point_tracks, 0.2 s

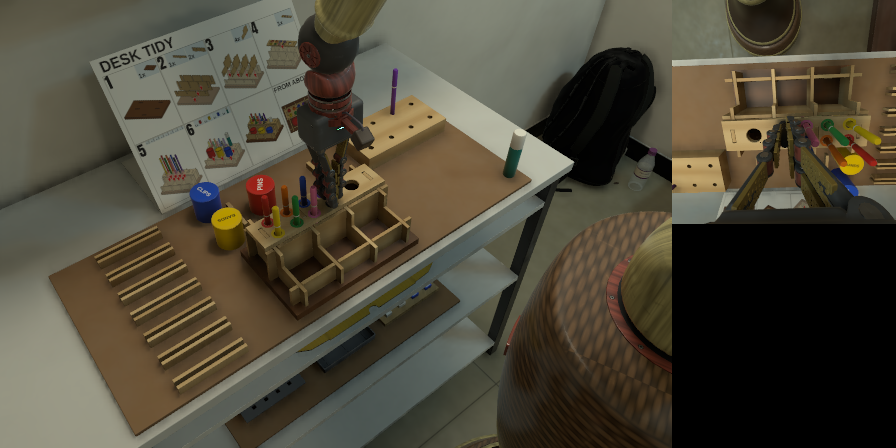R -6 -56 991, 1 67 74, -79 46 -40, 7. Base. Camera 1604, -1 -68 -74
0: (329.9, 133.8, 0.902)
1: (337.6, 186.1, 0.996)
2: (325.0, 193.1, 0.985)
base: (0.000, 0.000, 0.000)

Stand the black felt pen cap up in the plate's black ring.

0: (330.0, 134.3, 0.903)
1: (335.9, 187.5, 0.996)
2: (326.5, 192.8, 0.988)
